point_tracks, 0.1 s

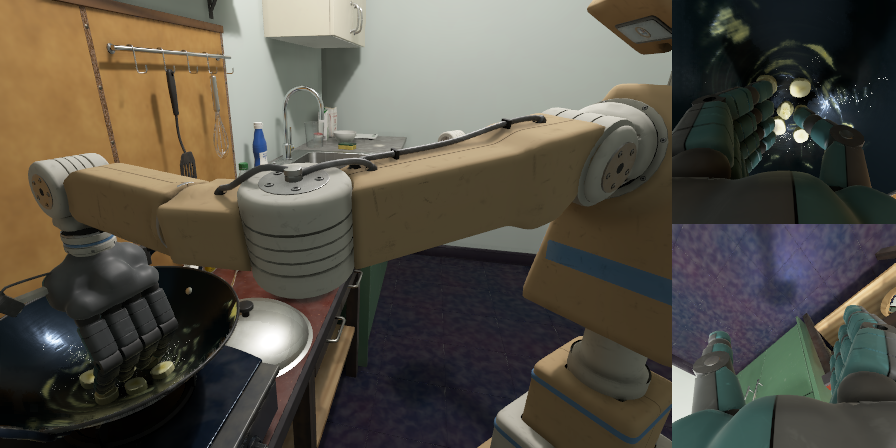R 388 -27 1325, 1 93 37, -86 20 -48, 156, tips 0 -96 181, 43 93 184, 14 93 184, -14 93 184, -43 93 184. L -328 197 564, 1 93 37, -85 -19 48, 28, tips 0 28 180, 43 -26 183, 14 -26 183, -14 -26 183, -43 -26 183. Camera 1317, 0 -93 -37
0: (446.6, 183.2, 1.280)
1: (460.1, 211.1, 1.367)
2: (424.8, 220.3, 1.283)
3: (0.000, -0.096, 0.181)
4: (0.043, 0.093, 0.184)
5: (0.014, 0.093, 0.184)
6: (-0.014, 0.093, 0.184)
7: (-0.043, 0.093, 0.184)
10: (101.4, 283.8, 0.520)
11: (111.3, 346.6, 0.576)
12: (129.3, 357.8, 0.552)
13: (0.000, 0.028, 0.180)
14: (0.043, -0.026, 0.183)
15: (0.014, -0.026, 0.183)
16: (-0.014, -0.026, 0.183)
17: (-0.043, -0.026, 0.183)

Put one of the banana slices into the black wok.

0: (446.7, 183.1, 1.280)
1: (460.1, 211.0, 1.367)
2: (424.8, 220.2, 1.283)
10: (104.8, 264.9, 0.523)
11: (114.9, 328.4, 0.580)
12: (135.7, 337.8, 0.559)
14: (0.043, -0.030, 0.184)
15: (0.014, -0.025, 0.183)
16: (-0.014, -0.025, 0.183)
17: (-0.043, -0.025, 0.183)
